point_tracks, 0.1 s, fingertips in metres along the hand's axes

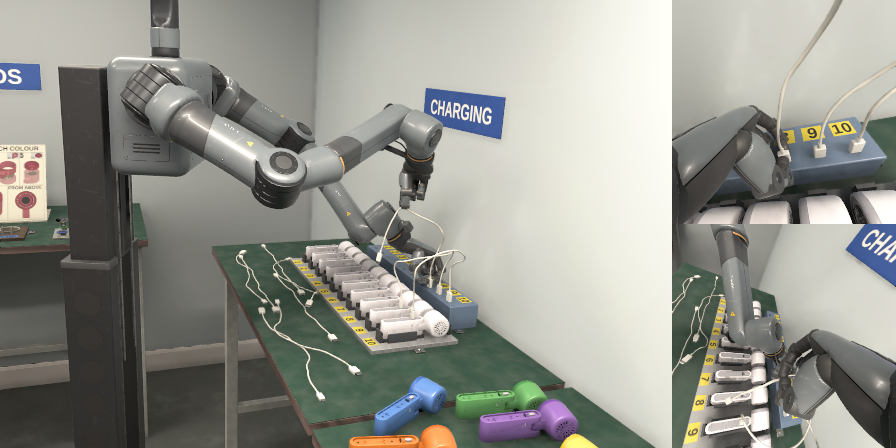R 163 -36 1471, -14 96 24, 21 -21 96, 0, tips 18 38 108, 24 50 109, 6 45 63, -14 43 56. L 249 158 1629, 18 98 -10, -83 10 -56, 0, tips 17 -34 107, 24 -53 109, 6 -45 63, -14 -43 56. Base. Camera 627, 5 -97 -25
0: (412.3, 157.9, 1.442)
1: (403.4, 208.6, 1.462)
2: (404.2, 207.1, 1.481)
3 thumb: (0.018, 0.038, 0.108)
4 index: (0.024, 0.050, 0.109)
5 middle: (0.006, 0.045, 0.063)
6 ring: (-0.014, 0.043, 0.056)
10: (420.9, 238.2, 1.641)
11: (426.9, 283.7, 1.624)
12: (432.6, 282.6, 1.635)
13 thumb: (0.017, -0.034, 0.107)
14 index: (0.024, -0.053, 0.109)
15 middle: (0.006, -0.045, 0.063)
16 ring: (-0.014, -0.043, 0.056)
base: (0.000, 0.000, 0.000)

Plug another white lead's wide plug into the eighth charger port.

0: (412.3, 157.9, 1.442)
1: (403.3, 208.6, 1.461)
2: (404.2, 207.0, 1.481)
3 thumb: (0.020, 0.053, 0.098)
4 index: (0.023, 0.035, 0.098)
5 middle: (0.006, 0.045, 0.064)
6 ring: (-0.013, 0.042, 0.057)
10: (419.9, 235.8, 1.646)
11: (425.7, 281.1, 1.628)
12: (431.6, 280.0, 1.640)
13 thumb: (0.017, -0.032, 0.107)
14 index: (0.024, -0.055, 0.109)
15 middle: (0.006, -0.044, 0.064)
16 ring: (-0.013, -0.042, 0.057)
